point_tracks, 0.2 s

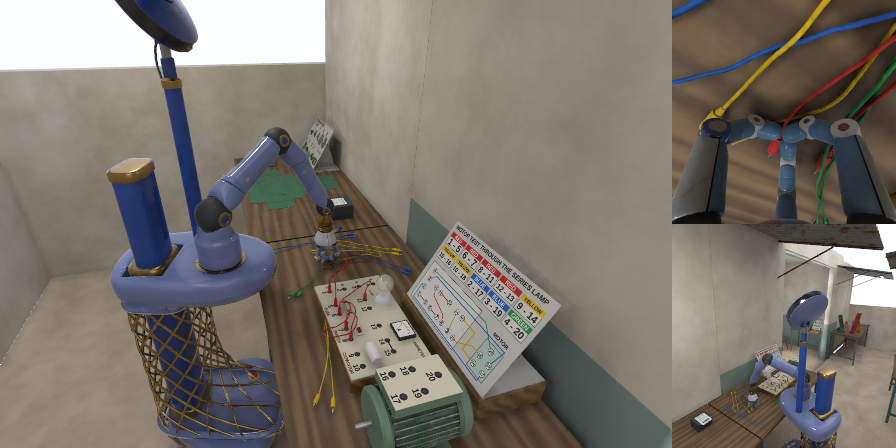R -46 154 1612, -1 88 48, 33 46 -83, 3, tips 0 -12 130, 7 3 128, -4 8 127. Base. Camera 909, 1 -88 -48
0: (324.2, 234.9, 1.555)
1: (323.4, 257.8, 1.622)
2: (325.0, 260.7, 1.603)
3: (0.000, -0.012, 0.130)
4: (0.007, 0.003, 0.128)
5: (-0.004, 0.008, 0.127)
base: (0.000, 0.000, 0.000)

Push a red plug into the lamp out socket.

0: (323.9, 234.3, 1.554)
1: (323.2, 257.5, 1.620)
2: (324.7, 260.0, 1.603)
3: (0.000, 0.003, 0.121)
4: (-0.008, -0.004, 0.117)
5: (0.007, -0.004, 0.117)
